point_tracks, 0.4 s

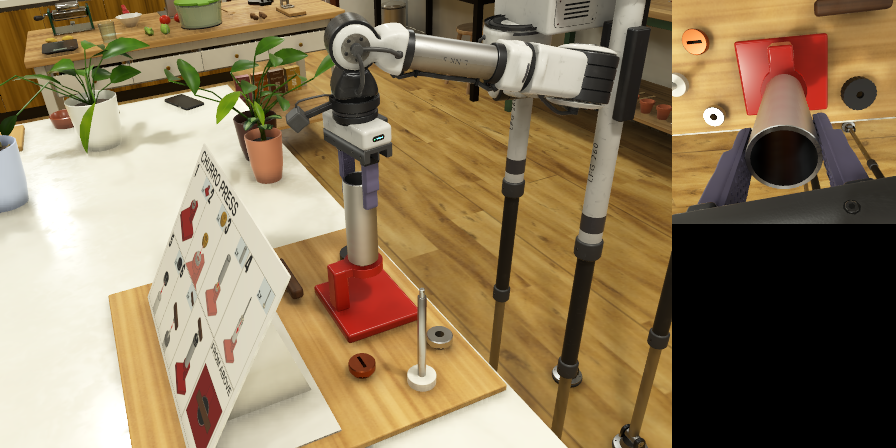R 35 -46 897, 7 86 51, -51 -41 75, 47. Base. Camera 648, -7 -86 -51
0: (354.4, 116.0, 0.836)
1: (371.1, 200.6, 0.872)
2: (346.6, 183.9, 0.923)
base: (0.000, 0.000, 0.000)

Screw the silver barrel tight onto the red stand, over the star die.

0: (355.1, 115.5, 0.835)
1: (367.1, 200.1, 0.872)
2: (351.6, 183.6, 0.920)
